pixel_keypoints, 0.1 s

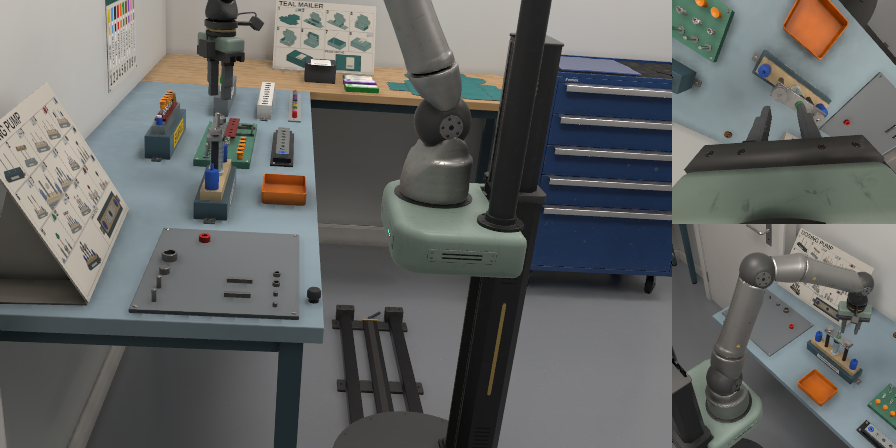R -252 -286 1668, -8 93 37, 68 32 -66, 37. Base. Camera 598, 7 -93 -37

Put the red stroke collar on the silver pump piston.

R384215478374297478391305479 B500500500
